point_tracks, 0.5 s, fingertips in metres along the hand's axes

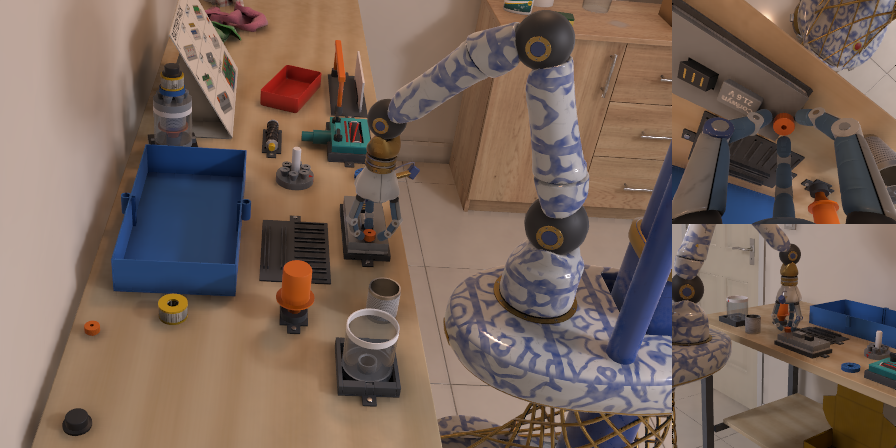R 70 13 1664, -10 83 55, 9 56 -82, 32, tips 0 -24 147, 21 12 147, -21 12 146. Base. Camera 994, 9 -83 -56
0: (377.1, 178.5, 1.598)
1: (367.8, 222.0, 1.686)
2: (371.0, 236.7, 1.643)
3 thumb: (0.000, -0.024, 0.147)
4 index: (0.021, 0.012, 0.147)
5 middle: (-0.021, 0.012, 0.146)
base: (0.000, 0.000, 0.000)

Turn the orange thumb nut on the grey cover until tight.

0: (376.7, 179.9, 1.599)
1: (359.9, 224.8, 1.680)
2: (378.4, 236.5, 1.651)
3 thumb: (0.000, -0.024, 0.146)
